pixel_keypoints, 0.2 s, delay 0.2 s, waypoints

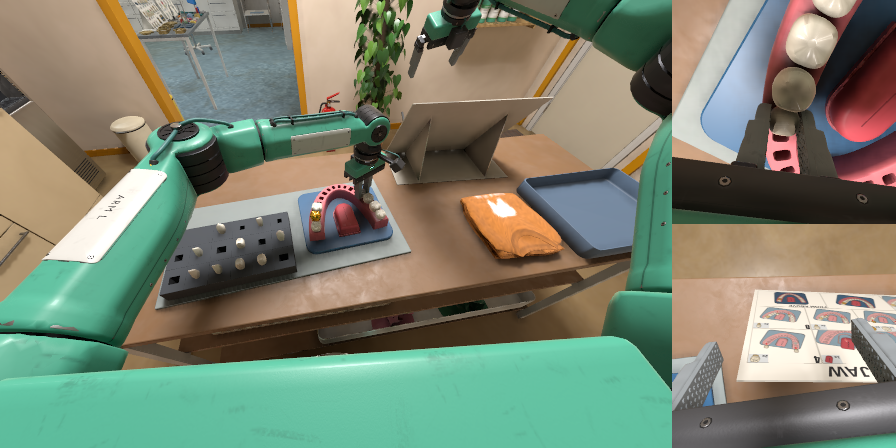R 259 -425 600, 2 23 97, 95 -32 6, 110. L 79 -96 679, 0 63 78, -78 48 -39, 22. Base. Camera 547, 0 -62 -78

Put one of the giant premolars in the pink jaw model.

R617186500573272500617252500 L529401500517458494532445506 B500500500
